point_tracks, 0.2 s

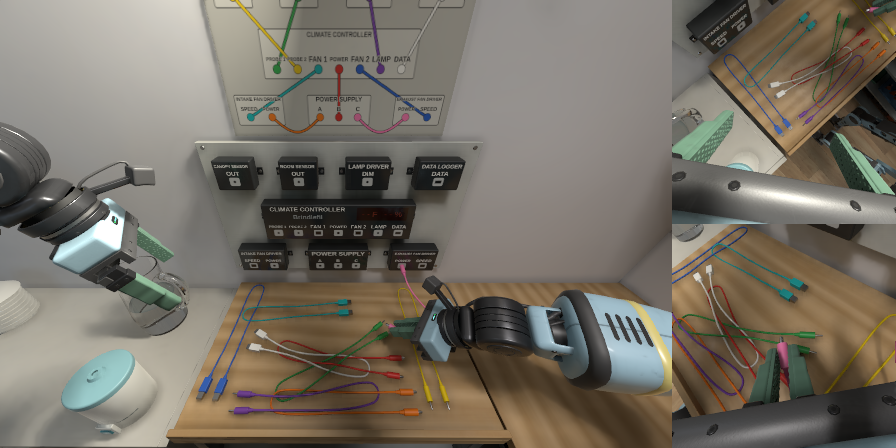R 140 236 505, -56 36 74, 59 -44 67, 11. L -268 80 353, 30 66 69, 58 45 -68, 110. Base. Head 0 34. Camera 579, 0 -83 -55
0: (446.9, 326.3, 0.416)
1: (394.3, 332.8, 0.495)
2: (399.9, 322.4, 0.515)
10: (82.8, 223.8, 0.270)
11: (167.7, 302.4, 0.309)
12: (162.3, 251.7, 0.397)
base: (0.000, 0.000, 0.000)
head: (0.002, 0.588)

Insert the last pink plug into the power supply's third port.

0: (433.8, 324.9, 0.413)
1: (388.5, 322.4, 0.510)
2: (394.2, 317.5, 0.520)
10: (82.6, 223.9, 0.270)
11: (167.6, 302.4, 0.309)
12: (162.3, 251.7, 0.397)
head: (0.002, 0.586)
